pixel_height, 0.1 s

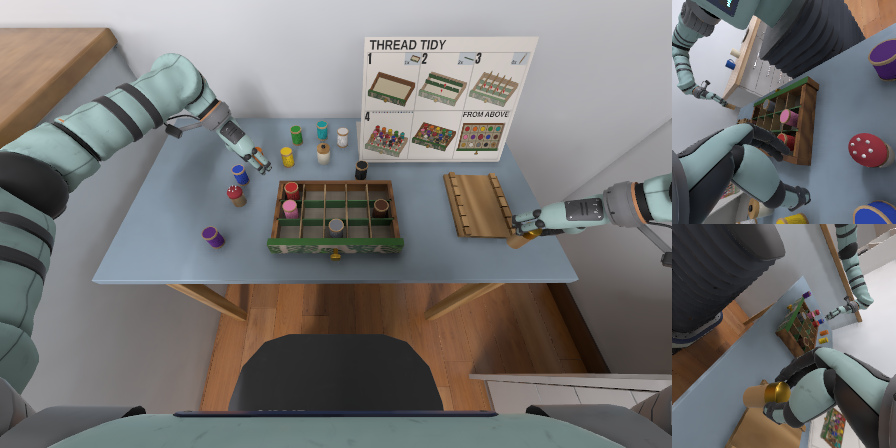R 372 401 226, 13 96 23, -98 8 19, 24, tips 13 20 104, 18 57 106, 3 57 105. L -198 429 429, 9 97 24, -81 -7 58, 47, tips 13 -9 105, 18 -69 106, 3 -69 105. Base. Head 0 52. Camera 532, 0 86 52, 100 0 0

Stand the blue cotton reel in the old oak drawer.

R503227132500488500485t501508498i500494499m500497499 L240160096501491500501t500500500i500500500m500500500 B500500500
